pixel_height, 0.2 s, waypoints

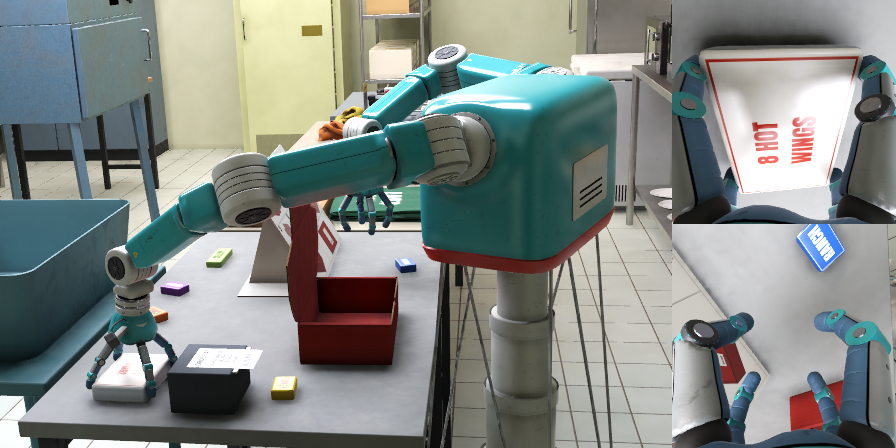R 44 583 2004, 1 100 0, 21 -1 -98, 74, tips 0 -44 123, 44 0 123, 0 44 123, -44 0 123. L -394 693 1484, -9 100 2, -83 -7 -56, 126, tips 0 79 119, 79 0 119, 0 -78 119, -80 0 119. Base. Camera 714, -1 28 96, 100 4 0

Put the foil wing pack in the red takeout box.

R365224130501500501501t500500500i501500500m500500500r500500500 L133373023499500499500t500492504i486500505m500514505r517500507 B500500500
